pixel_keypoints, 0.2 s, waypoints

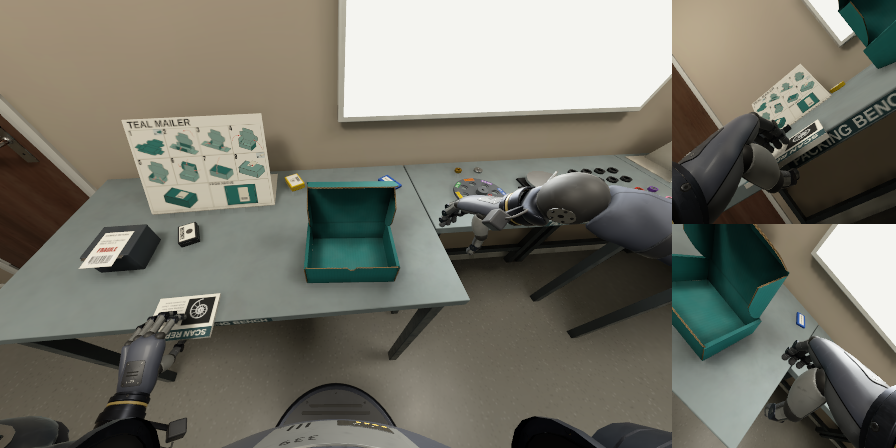R 285 26 526, 0 67 74, -35 -70 63, 73, tips 15 3 124, 21 91 125, 4 91 125, -12 91 122, -28 92 108. L -365 247 526, -7 -9 99, 6 99 9, 40, tips 15 -18 125, 20 -73 125, 4 -73 125, -12 -73 121, -27 -75 109. Base. Head 0 48. Camera 1411, 0 -67 -74

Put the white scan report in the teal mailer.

R645457500635540496606493504t500500500i500500500m500501500r500500500l500500500 L305714504346670503343640500t500492499i500505499m500502499r500500500l500500500 B500500500 E501497
